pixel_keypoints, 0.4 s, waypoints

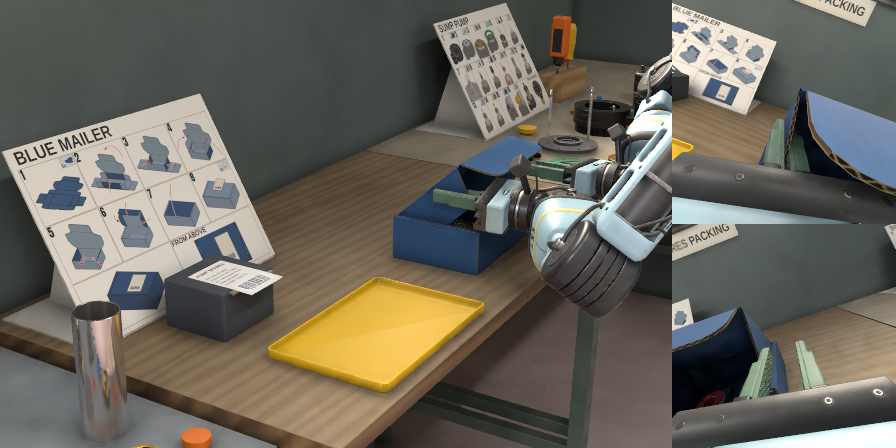R 362 -100 1849, -82 -19 55, 58 -20 79, 30. L 173 -48 1683, -90 -18 40, 43 -40 80, 2. Base. Camera 1436, 0 -94 -34

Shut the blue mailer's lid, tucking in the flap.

R745347528680385514681369515 L675475500606455499602461501
